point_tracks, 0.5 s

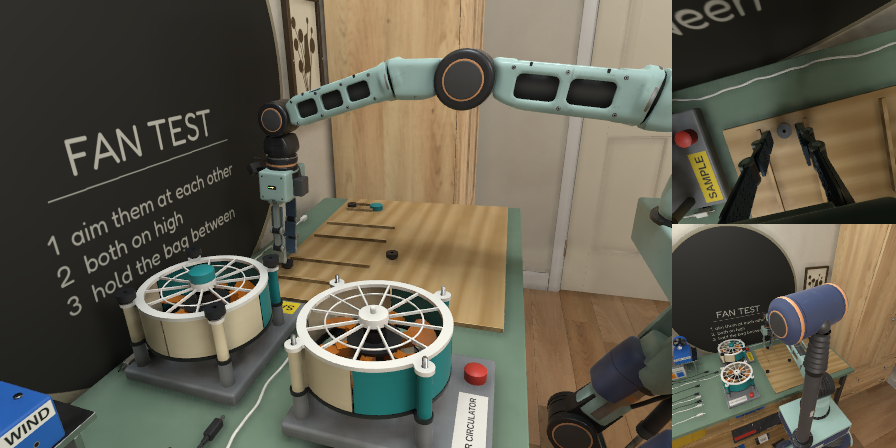R -109 52 959, 0 92 38, 35 -36 87, 41. Base. Camera 442, -6 -93 -36
0: (282.6, 194.8, 0.913)
1: (278.6, 252.7, 0.933)
2: (291.0, 241.4, 0.986)
base: (0.000, 0.000, 0.000)

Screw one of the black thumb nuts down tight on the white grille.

0: (283.2, 199.7, 0.917)
1: (278.9, 257.2, 0.937)
2: (291.5, 245.7, 0.990)
